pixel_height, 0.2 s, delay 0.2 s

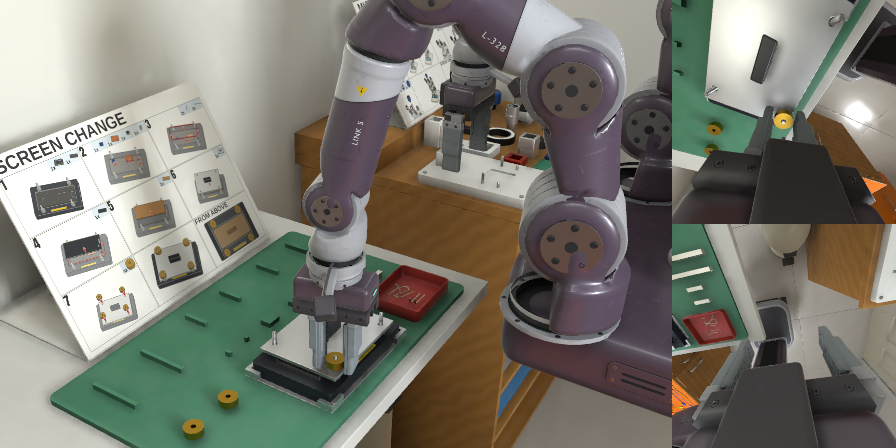R 215 505 1210, 0 100 0, 54 0 84, 94. L 4 620 812, 0 100 0, 95 0 -32, 31. Base. Camera 682, 0 47 88, 100 -1 0

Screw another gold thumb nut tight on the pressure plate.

R464152177 L334357062500392501500 B500500500
